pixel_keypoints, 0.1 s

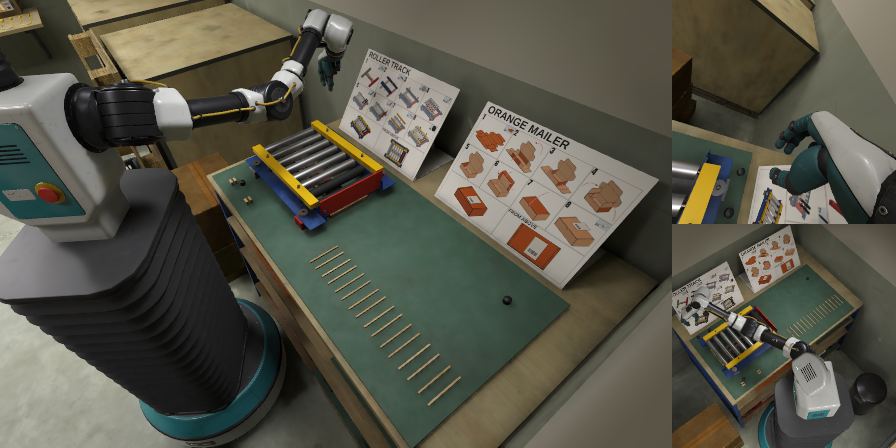R -27 -480 1208, 7 68 73, -33 -68 66, 27, tips 15 26 125, 24 68 125, 6 68 125, -10 40 66, -22 39 59. Base. Camera 757, -6 -68 -73

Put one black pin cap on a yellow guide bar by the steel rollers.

R488238504494298501489287506t500500500i500500500m501500500l500500500 B500500500
